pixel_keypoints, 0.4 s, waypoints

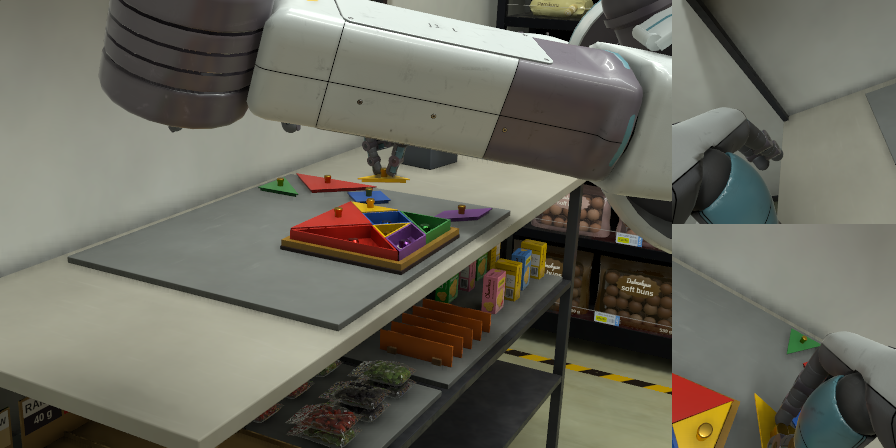R 94 -114 1832, -3 96 29, -78 -20 59, 2, tips 21 40 153, 24 71 155, 9 55 79. L -128 -135 1183, -1 96 30, 99 6 -16, 119, tips 22 14 152, 30 -130 154, 6 -130 154. Camera 549, 2 -96 -30

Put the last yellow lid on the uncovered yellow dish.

R551323473552417474544416470t501507498i501493498m500500499 L396195500
